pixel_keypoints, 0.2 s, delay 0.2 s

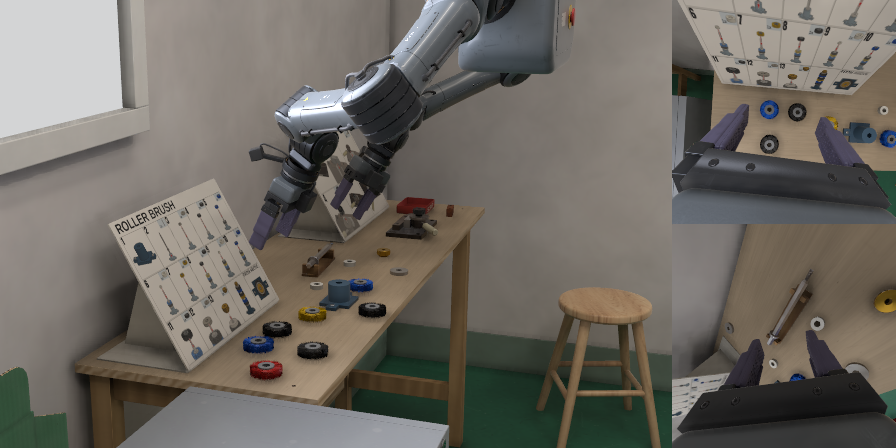R 27 -38 2395, -50 85 16, 77 36 53, 60. L -122 19 1867, -40 83 40, 42 -22 88, 94. Base. Camera 709, 0 -97 -25

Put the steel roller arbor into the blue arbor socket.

R530426505494479507518499497 L459434500 B500500500
